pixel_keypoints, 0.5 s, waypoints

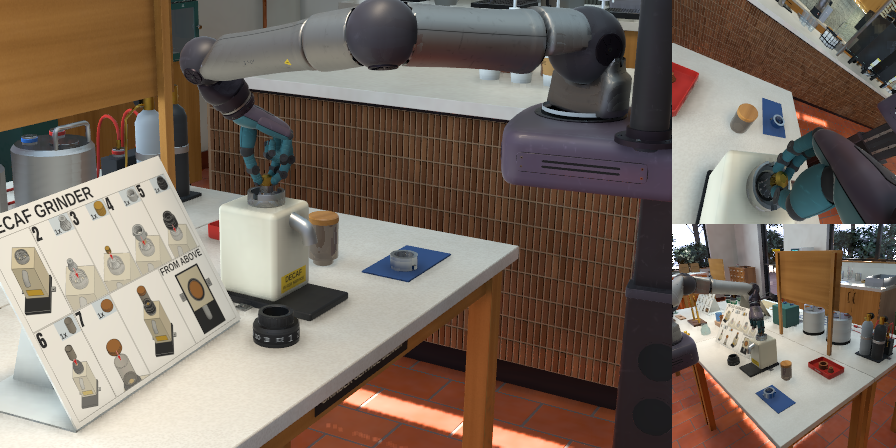R -119 -81 1784, -1 95 31, 87 -15 48, 11, tips 14 32 124, 24 59 125, 6 58 125, -10 41 57, -22 41 52. Base. Camera 675, 1 -95 -30

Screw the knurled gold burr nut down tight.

R429324501425426508434429493t502513496i498493498m500492496r499502499l500500500 B500500500
